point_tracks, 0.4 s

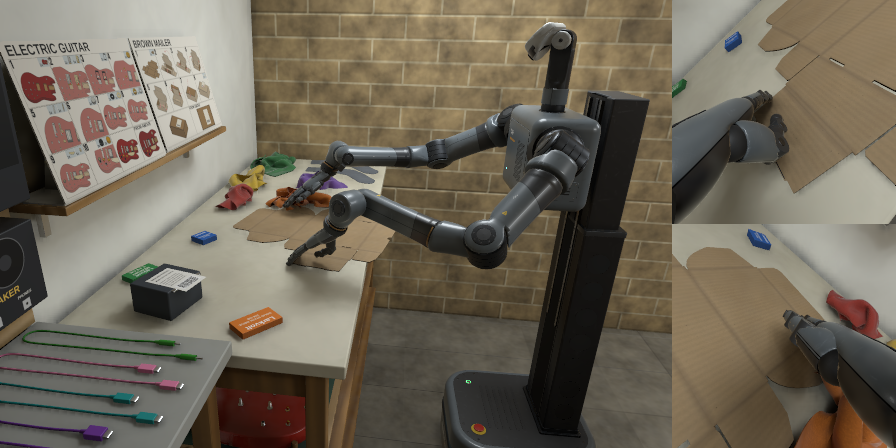R -77 -57 1789, 6 96 27, -99 8 -6, 28, tips 58 103 74, 33 143 96, 6 153 102, -22 144 97. L -27 118 1395, 16 91 38, 89 4 -46, 51, tips 35 -81 92, 33 -143 96, 6 -155 99, -22 -143 98. Base. Camera 1465, 2 -93 -37
0: (311.2, 174.4, 1.757)
1: (320.3, 206.8, 1.791)
2: (306.9, 207.8, 1.788)
3: (0.058, 0.103, 0.074)
4: (0.033, 0.143, 0.096)
5: (0.006, 0.153, 0.102)
6: (-0.022, 0.144, 0.097)
10: (317.9, 226.3, 1.349)
11: (336.4, 266.0, 1.379)
12: (314.3, 264.1, 1.411)
13: (0.035, -0.081, 0.092)
14: (0.033, -0.143, 0.096)
15: (0.006, -0.155, 0.099)
16: (-0.022, -0.143, 0.098)
base: (0.000, 0.000, 0.000)

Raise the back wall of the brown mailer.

0: (313.9, 179.2, 1.785)
1: (323.4, 210.6, 1.820)
2: (310.5, 212.2, 1.813)
10: (317.8, 227.3, 1.350)
11: (336.2, 266.8, 1.380)
12: (315.5, 265.2, 1.411)
13: (0.035, -0.082, 0.091)
14: (0.034, -0.143, 0.096)
15: (0.006, -0.147, 0.108)
16: (-0.022, -0.142, 0.099)
